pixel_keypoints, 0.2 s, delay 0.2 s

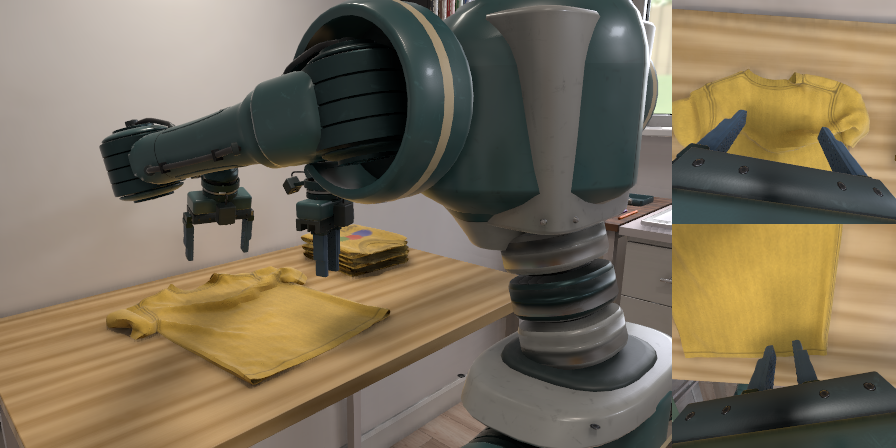R -15 73 903, 2 97 23, 51 -21 83, 24. L -232 49 1035, -14 88 45, 86 -12 49, 100. Base. Camera 1186, -2 -97 -23

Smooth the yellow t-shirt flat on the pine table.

R493495482485604485502594480 L399479519417549526365568509
